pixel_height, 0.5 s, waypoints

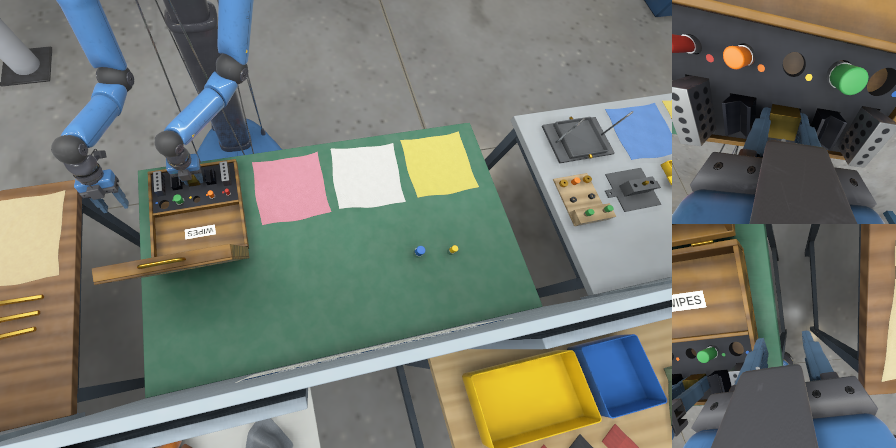R -616 1049 423, 9 95 -30, -96 0 -27, 51. L -419 1126 560, 0 100 0, -98 0 -21, 38. Base. Camera 1166, 7 94 34, 100 -7 0

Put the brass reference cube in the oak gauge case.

R114204117500500500500 L193178039500500500515 B500500500
